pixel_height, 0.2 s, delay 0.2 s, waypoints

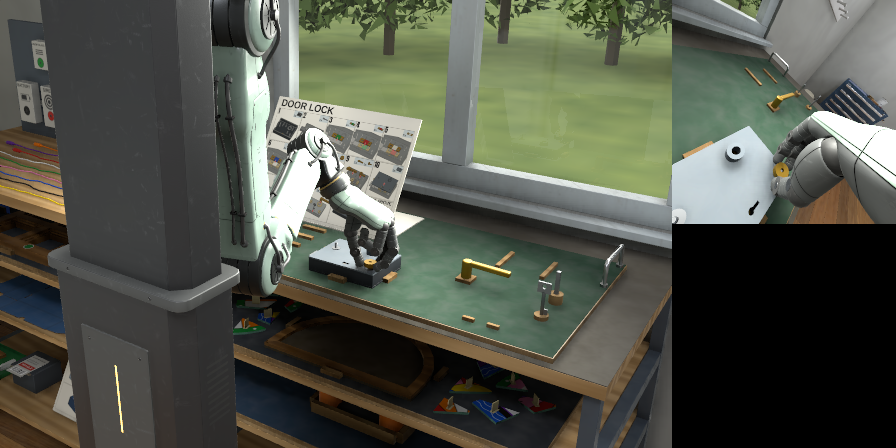R 80 669 1490, 1 100 0, 96 -1 -27, 19, tips 18 34 148, 32 71 150, 8 73 150, -13 51 68. Base. Camera 735, 0 37 93, 100 -1 0

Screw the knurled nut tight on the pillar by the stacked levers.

R370259066500494501501t500499500i499501500m500501500r500499501 B500500500
